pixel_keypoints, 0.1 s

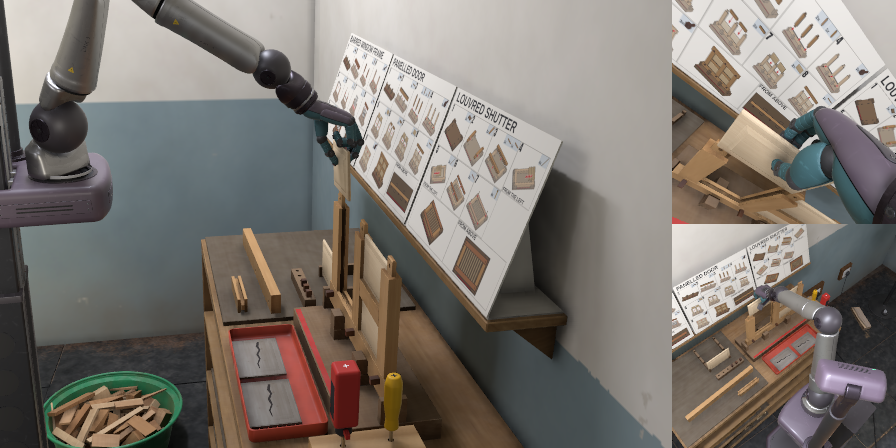R 9 -137 1654, 15 94 31, 96 -21 19, 9, tips 16 37 124, 22 62 124, 3 61 123, -10 40 66, -21 39 59. Camera 1653, 3 -94 -35

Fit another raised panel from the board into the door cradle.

R504326484509413486519409485t501514495i500494498m501495498r499500499l500500500
